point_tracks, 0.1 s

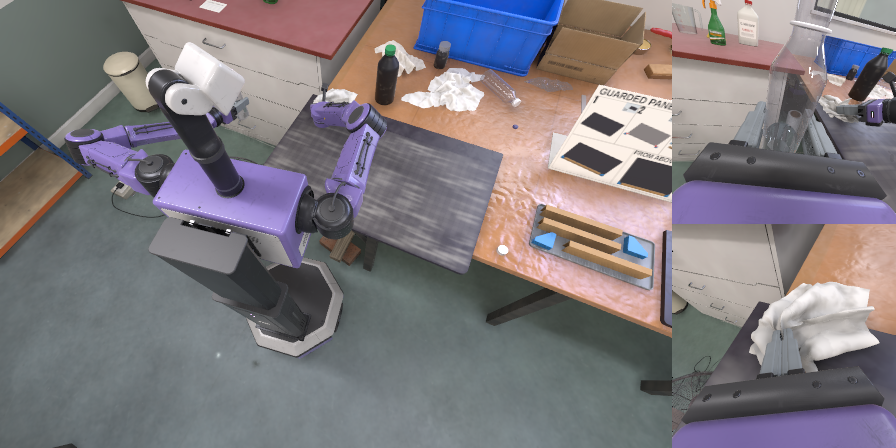R -57 -507 1334, -4 -49 87, 100 -9 0, 3. L -376 -492 1220, 56 -68 47, 83 49 -27, 50. Base. Camera 1823, -4 -44 -90
0: (321.9, 109.7, 1.230)
1: (319.1, 105.1, 1.334)
2: (324.5, 104.7, 1.334)
10: (216.6, 113.4, 1.163)
11: (245.8, 101.0, 1.210)
12: (232.5, 94.2, 1.229)
base: (0.000, 0.000, 0.000)

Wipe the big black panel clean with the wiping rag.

0: (332.7, 114.0, 1.218)
1: (330.8, 110.1, 1.325)
2: (335.5, 110.0, 1.325)
10: (216.7, 113.3, 1.163)
11: (245.4, 100.6, 1.211)
12: (233.2, 94.5, 1.228)
